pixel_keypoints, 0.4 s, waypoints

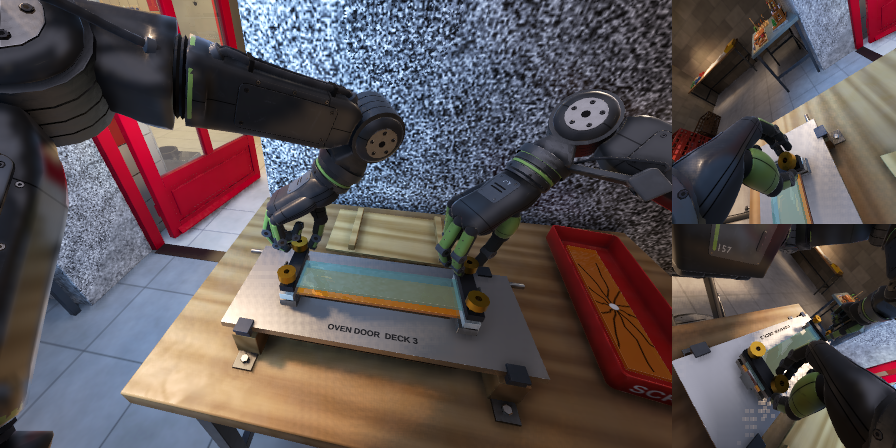R 204 59 418, -1 80 60, -96 15 -21, 26, tips 15 26 124, 24 67 126, 6 68 125, -10 40 66, -21 39 59. L -62 30 458, 0 81 59, 100 2 -3, 27, tips 15 -25 124, 24 -68 125, 6 -68 125, -10 -40 66, -21 -39 60. Base. Camera 430, 0 -80 -60

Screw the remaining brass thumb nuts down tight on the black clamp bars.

R660454496640559474622551519t501508499i499492498m500495500r500500500l500500500 L456429495471534472455519517t500499500i500506500m500504500r500500500l501500500
